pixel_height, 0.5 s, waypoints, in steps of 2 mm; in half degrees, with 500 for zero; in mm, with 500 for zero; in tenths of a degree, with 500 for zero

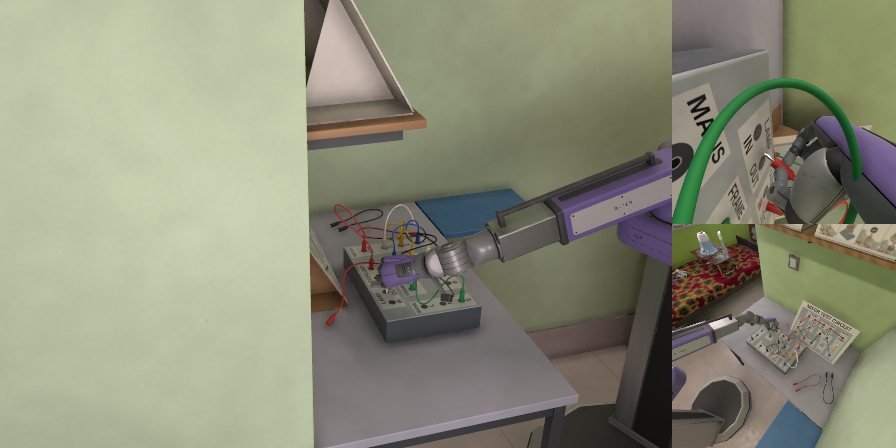R 123 1031 1636, -23 60 76, -96 0 -29, 0, tips 21 38 104, 19 57 104, 7 32 70, -8 29 64, -17 31 56. Base. Camera 1928, 0 47 88, 100 0 0

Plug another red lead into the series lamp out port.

R384275452t500519482i503487493m500500501r500500499l501500500 B500500500
